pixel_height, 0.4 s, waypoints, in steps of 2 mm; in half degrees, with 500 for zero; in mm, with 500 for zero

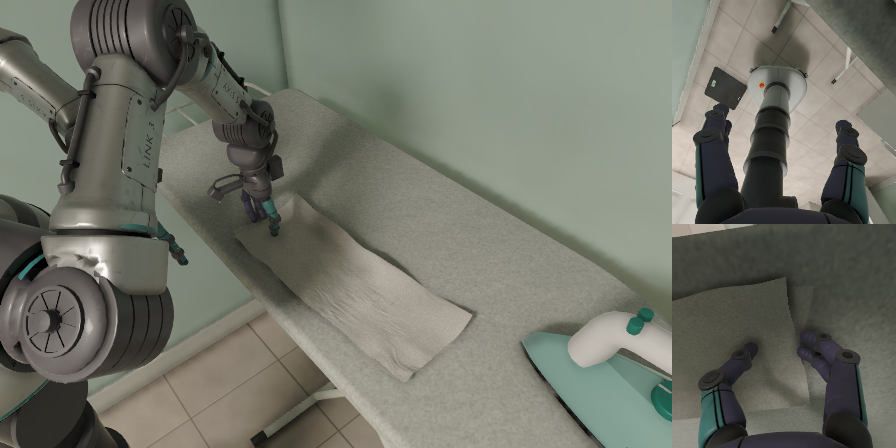R -138 514 596, 0 100 1, -60 -1 80, 33, tips 0 -27 96, 8 19 97, -8 16 97. L -276 477 502, 0 100 0, 94 0 -35, 83, tips 0 50 96, 8 -49 97, -8 -49 97. Camera 1404, -4 66 75, 100 6 0

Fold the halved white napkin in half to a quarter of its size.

R263221444500500500482t500500501i500490500m500492500 L149250464
